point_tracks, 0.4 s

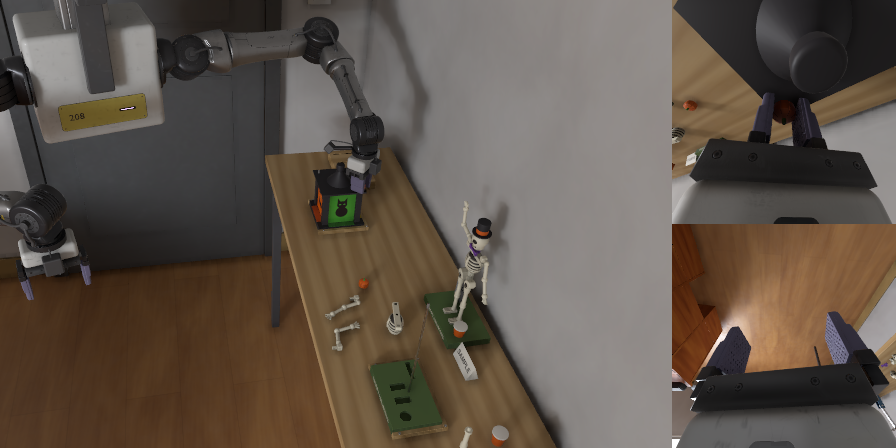R -540 112 1253, -7 78 62, 89 -24 40, 94. L 69 -110 1804, -7 78 62, 51 -51 70, 26. Base. Camera 1166, 7 -78 -62
0: (43.9, 232.8, 1.178)
1: (25.1, 288.8, 1.230)
2: (87.3, 272.8, 1.275)
10: (363.9, 147.0, 1.730)
11: (363.6, 180.0, 1.820)
12: (355.8, 187.5, 1.788)
base: (0.000, 0.000, 0.000)

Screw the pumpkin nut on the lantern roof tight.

10: (363.8, 147.0, 1.730)
11: (365.5, 183.8, 1.806)
12: (353.9, 183.6, 1.803)
